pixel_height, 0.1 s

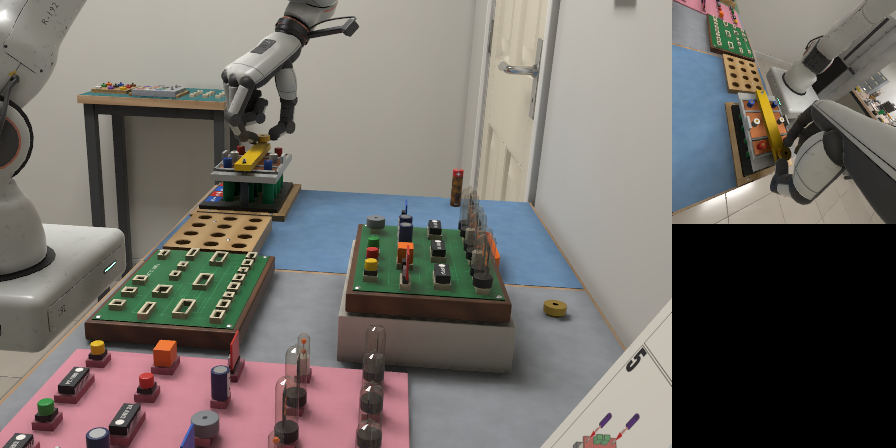R -122 249 1238, 0 100 2, -75 1 -66, 12, tips 24 43 154, 24 90 157, 9 61 101, -14 57 89, -31 56 80. Base. Camera 338, 1 31 95, 100 -4 0

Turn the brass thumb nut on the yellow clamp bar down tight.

R261142088498446499501t500500500i500500500m500500503r500500503l500501504 B500500500
